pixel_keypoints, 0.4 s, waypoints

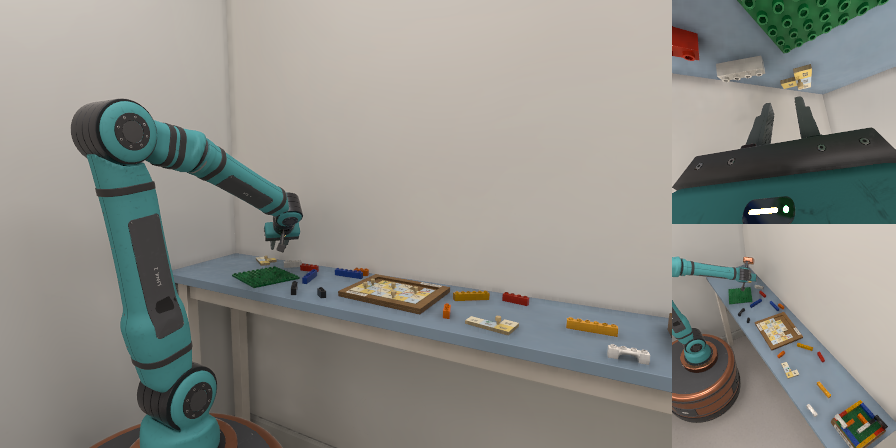R -200 74 1428, -24 53 81, -95 5 -31, 31. Camera 373, 0 -99 -15

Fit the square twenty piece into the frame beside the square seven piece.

R435507541437532538423533536
